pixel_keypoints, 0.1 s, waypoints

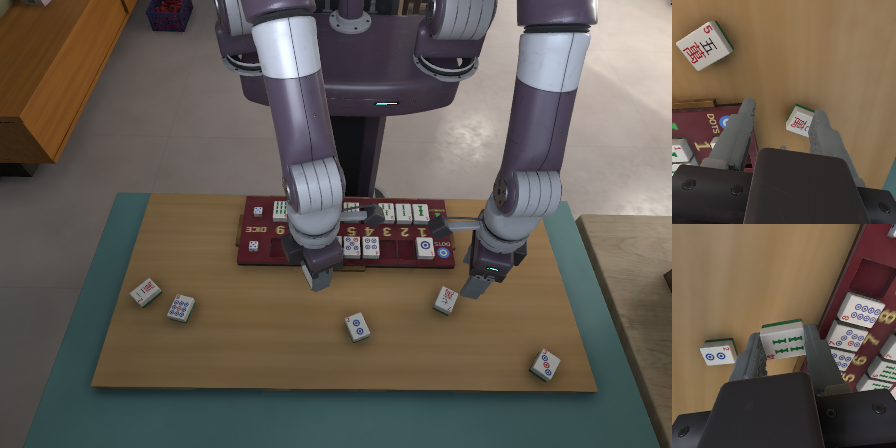R -35 78 691, -4 56 82, -43 -75 50, 39. L 229 86 708, -4 57 82, -25 79 -56, 54. Base. Camera 710, 3 -56 -83

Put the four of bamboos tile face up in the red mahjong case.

R502464549504545547495510540 L691557461657643463666587464 B500500500
